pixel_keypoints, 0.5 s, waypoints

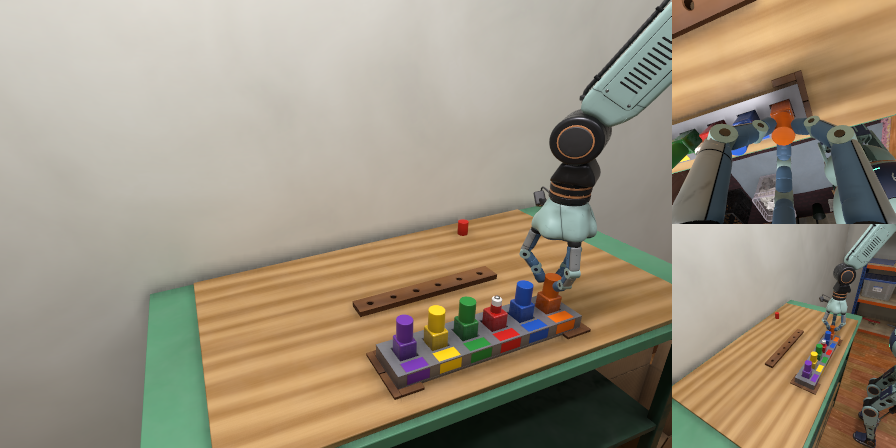R 382 94 749, 6 90 43, 88 16 -45, 20, tips 0 -18 146, 15 9 145, -16 9 146. Base. Camera 1376, -6 -91 -42

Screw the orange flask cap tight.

R726484500700576494730578504t500495500i505503501m495502500 B500500500
